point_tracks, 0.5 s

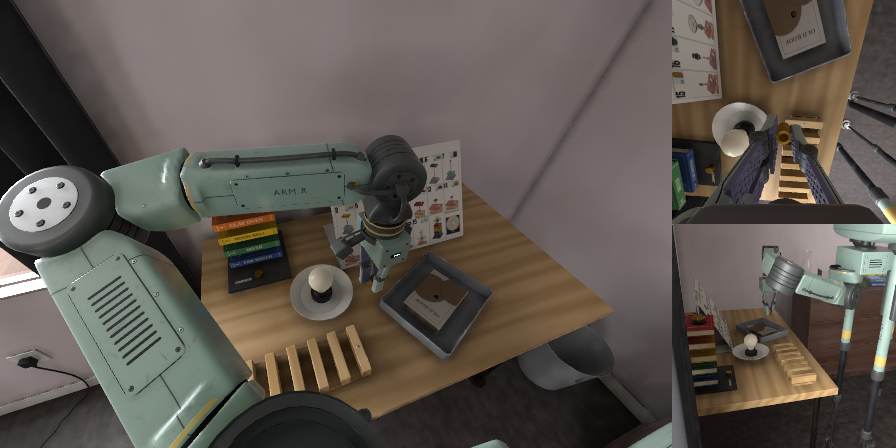R 74 106 507, 1 71 70, 40 64 -66, 15. Base. Head -20 44. Camera 622, 0 -72 -70
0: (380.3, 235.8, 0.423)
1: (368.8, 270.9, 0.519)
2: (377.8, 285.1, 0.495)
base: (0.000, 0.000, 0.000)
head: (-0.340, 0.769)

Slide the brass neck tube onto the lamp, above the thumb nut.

0: (326.9, 178.3, 0.418)
1: (323.3, 226.2, 0.510)
2: (333.4, 235.2, 0.493)
head: (-0.340, 0.768)
